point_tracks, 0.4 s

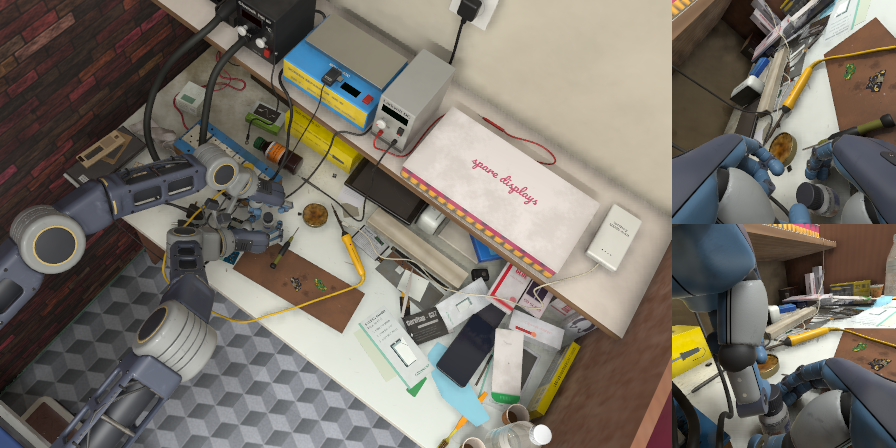R -157 -4 1348, 29 -47 84, 91 41 -8, 40, tips 13 13 105, 20 65 105, 5 65 105, -8 33 55. L -148 -26 1316, -10 42 90, -99 5 -14, 21, tips 14 -16 91, 14 -63 92, 5 -36 62, -9 -33 55. Camera 1248, 11 -42 -90
0: (244.6, 247.2, 1.247)
1: (254.8, 215.7, 1.350)
2: (278.2, 226.4, 1.345)
3: (0.013, 0.013, 0.105)
4: (0.020, 0.065, 0.105)
5: (0.005, 0.065, 0.105)
6: (-0.008, 0.033, 0.055)
10: (268.9, 185.6, 1.208)
11: (259.5, 211.7, 1.313)
12: (277.9, 210.8, 1.319)
13: (0.014, -0.016, 0.091)
14: (0.014, -0.063, 0.092)
15: (0.005, -0.036, 0.062)
16: (-0.009, -0.033, 0.055)

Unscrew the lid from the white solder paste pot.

0: (244.0, 247.7, 1.248)
1: (255.6, 216.8, 1.350)
2: (276.2, 226.2, 1.346)
3: (0.013, 0.017, 0.104)
4: (0.020, 0.064, 0.105)
5: (0.005, 0.063, 0.105)
6: (-0.008, 0.033, 0.056)
10: (267.4, 188.8, 1.216)
11: (258.5, 214.5, 1.321)
12: (276.1, 213.6, 1.327)
13: (0.014, -0.017, 0.091)
14: (0.013, -0.062, 0.092)
